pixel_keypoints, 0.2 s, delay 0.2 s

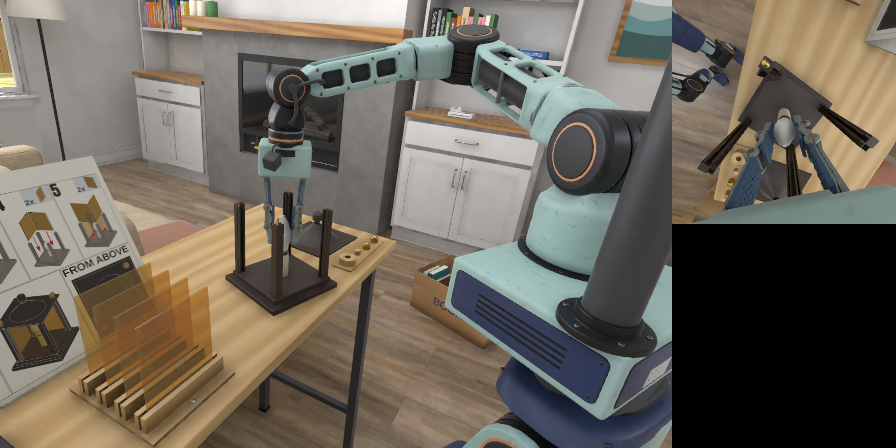R -106 16 842, -8 92 39, -99 -4 -11, 33. Base. Camera 1277, 8 -92 -39

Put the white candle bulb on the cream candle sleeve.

R449425502457514489438506516 B500500500
